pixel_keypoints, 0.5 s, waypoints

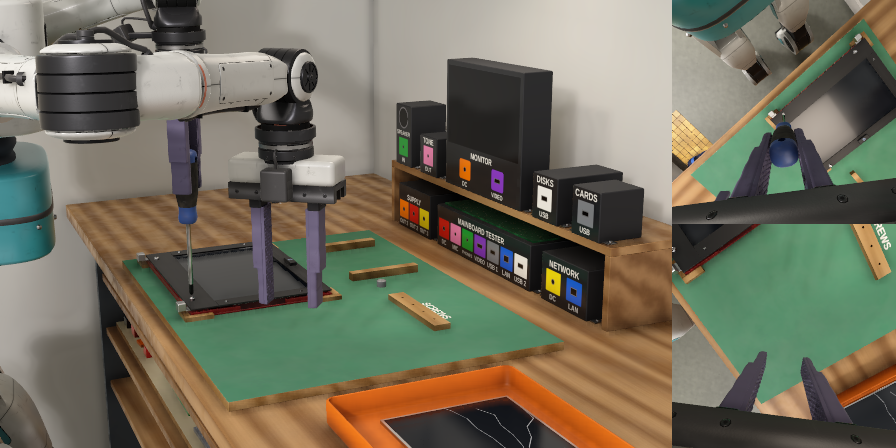R -54 83 1226, 2 97 25, 95 6 -30, 50. L -201 -57 1389, 2 97 26, 19 -26 95, 31. Base. Camera 489, -2 -97 -25

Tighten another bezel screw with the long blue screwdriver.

R451456500 L345304502345435489356437515 B500500500
